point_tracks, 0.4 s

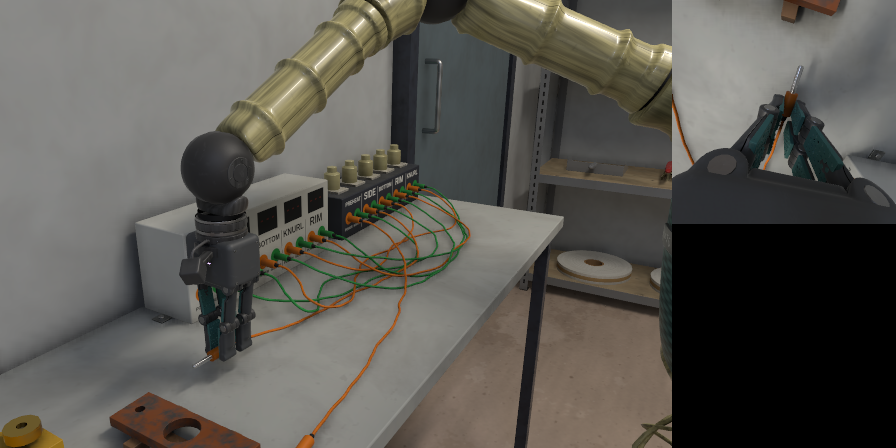R -142 152 762, 0 95 31, -82 -18 54, 12. Camera 433, -1 -95 -32
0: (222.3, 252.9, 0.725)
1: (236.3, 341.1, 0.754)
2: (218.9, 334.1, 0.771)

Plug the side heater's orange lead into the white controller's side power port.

0: (225.7, 215.5, 0.725)
1: (235.4, 305.3, 0.753)
2: (225.3, 298.5, 0.772)
